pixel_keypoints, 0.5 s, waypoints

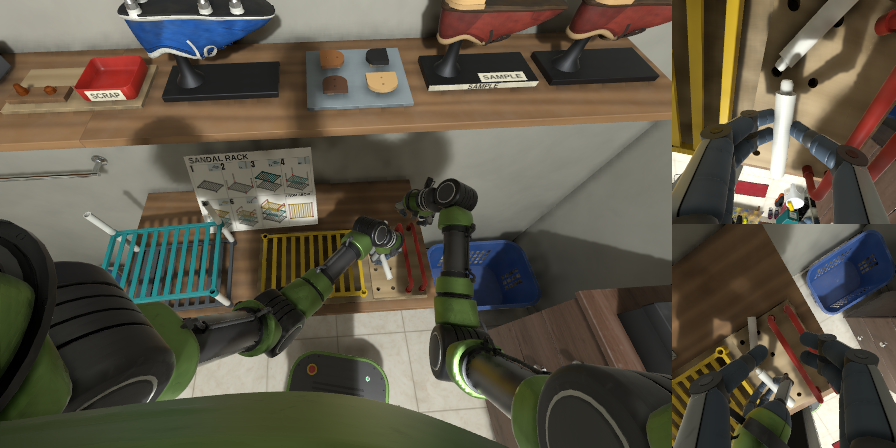R 243 -24 913, 10 29 95, 92 34 -20, 35, tips 0 -26 146, 12 25 146, -12 25 146. L 162 114 979, 1 50 87, 97 -22 12, 12, tips 0 13 143, 12 -16 146, -12 -16 146. Base. Camera 984, 0 -49 -87

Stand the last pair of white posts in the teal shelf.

R582467500566482501585493499t500500499i500501500m500500500 L528500433535527435529531437t500463473i500535480m500534481
